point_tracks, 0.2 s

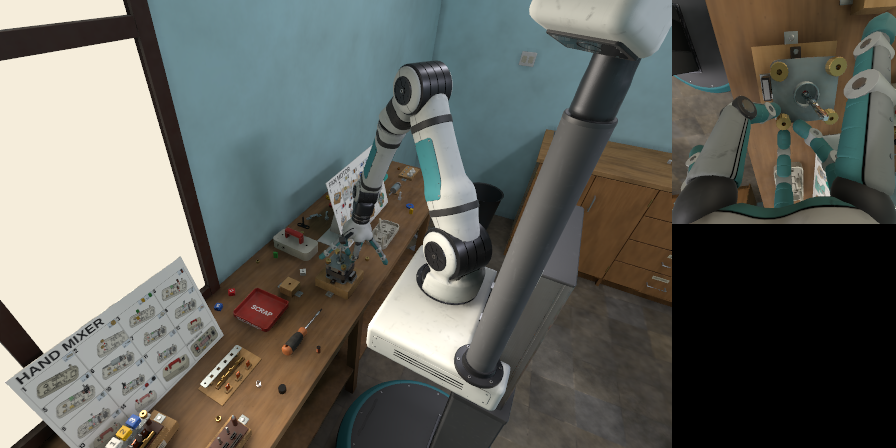R 57 108 1250, -15 82 56, -4 -57 82, 25, tips 0 -21 146, 108 -35 134, 12 16 146, -13 17 146, -110 -36 131. Base. Camera 958, 2 -80 -60
0: (357.6, 226.1, 1.183)
1: (351.8, 258.4, 1.231)
2: (350.8, 250.1, 1.269)
3: (0.000, -0.021, 0.146)
4: (0.108, -0.035, 0.134)
5: (0.012, 0.016, 0.146)
6: (-0.013, 0.017, 0.146)
7: (-0.110, -0.036, 0.131)
base: (0.000, 0.000, 0.000)

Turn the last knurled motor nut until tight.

0: (355.9, 224.7, 1.189)
1: (354.3, 257.3, 1.236)
2: (348.1, 251.0, 1.264)
3: (0.000, -0.017, 0.146)
4: (0.112, -0.037, 0.130)
5: (0.010, 0.013, 0.146)
6: (-0.010, 0.014, 0.146)
7: (-0.113, -0.036, 0.129)
